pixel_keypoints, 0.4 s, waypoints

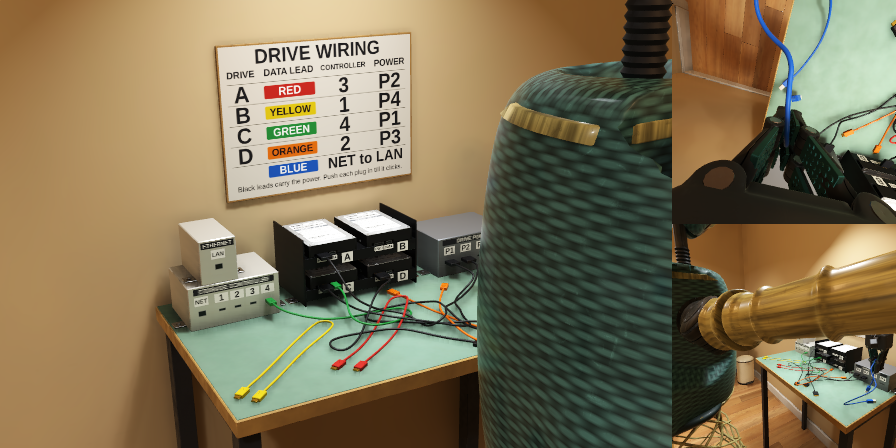R 404 -29 1604, -2 91 42, -90 16 -40, 3. Base. Camera 619, -3 -95 -30

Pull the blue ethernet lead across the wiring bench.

R706391502702475502695477503 B500500500
